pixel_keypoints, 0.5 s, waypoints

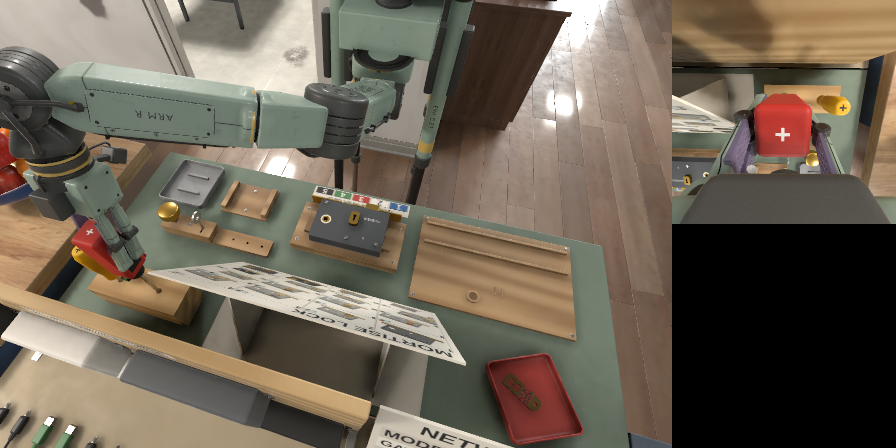R -341 39 530, -3 74 67, -96 -21 19, 41. Base. Camera 687, -2 -54 -84

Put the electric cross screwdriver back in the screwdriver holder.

R264476591308564580282554575 B500499500
